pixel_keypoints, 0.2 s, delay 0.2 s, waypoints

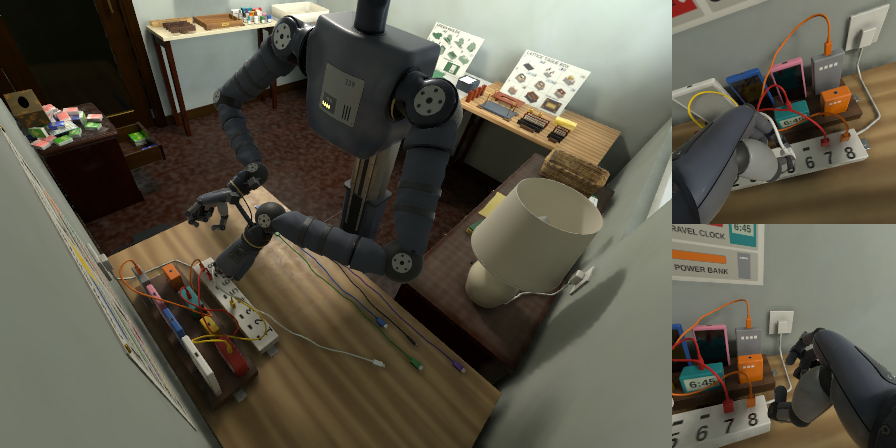R -377 17 913, -28 96 9, -87 -21 -44, 18, tips 17 24 106, 17 70 107, 6 43 74, -10 40 66, -21 39 59. L -289 118 849, -33 41 85, 60 -60 53, 0, tips 14 -38 125, 16 -56 126, 6 -45 63, -10 -43 56, -22 -42 51. Base. Camera 856, 12 -68 -72

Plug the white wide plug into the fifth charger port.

R379448500375510500361506500t500500500i500500501m500500499r500500500l500500500 L391564520391587512383595505t502487496i502512495m500500500r500501500l501500501 B500500500
